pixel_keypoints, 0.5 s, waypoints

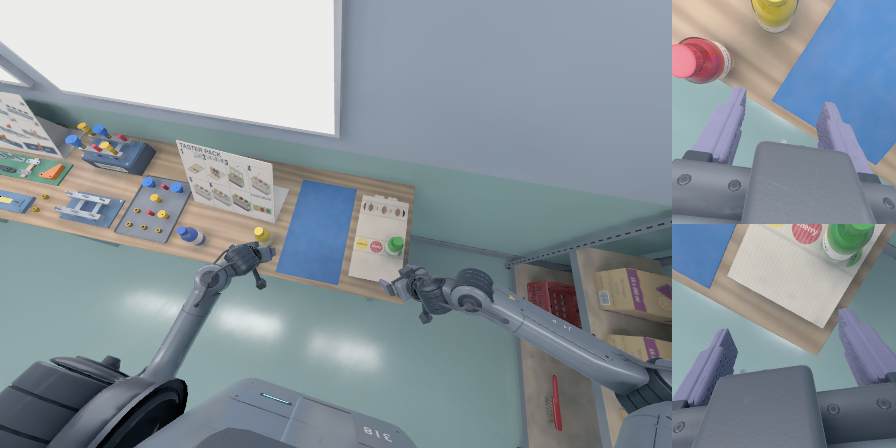R 198 170 728, -17 2 98, 89 -42 16, 94. L -264 107 806, -6 5 100, 98 -19 7, 66. Base. Head 15 69. Camera 970, 0 -36 -93

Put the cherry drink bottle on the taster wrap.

R578590501 L389554523412543522389555516 B500500500 E500500
